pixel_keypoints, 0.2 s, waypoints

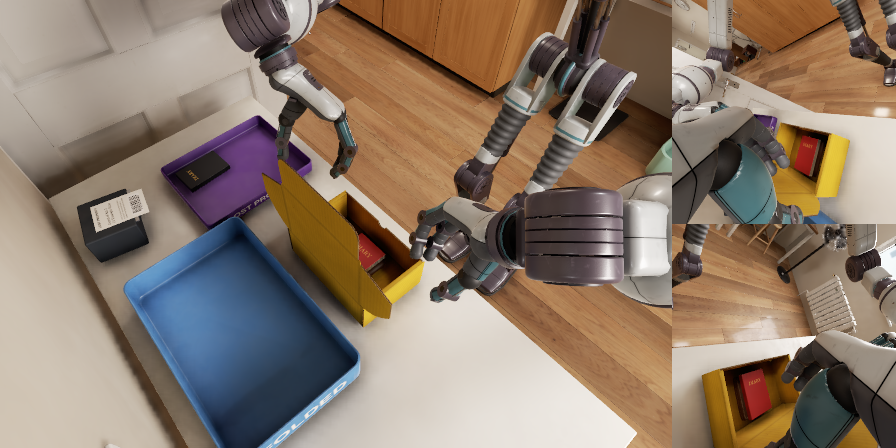R -47 -122 829, -17 82 54, 96 26 -9, 84, tips 21 6 153, 30 110 155, 5 110 154. L 141 67 645, -38 63 68, 11 76 -64, 50, tips 22 -23 153, 30 -93 154, 6 -93 154. Base. Camera 834, -4 -59 -81

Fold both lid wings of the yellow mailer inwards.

R443306486412400470466406497t500500500i501500500m500500500 L610499517562602515568545524t500500500i500501500m500500500 B500500500
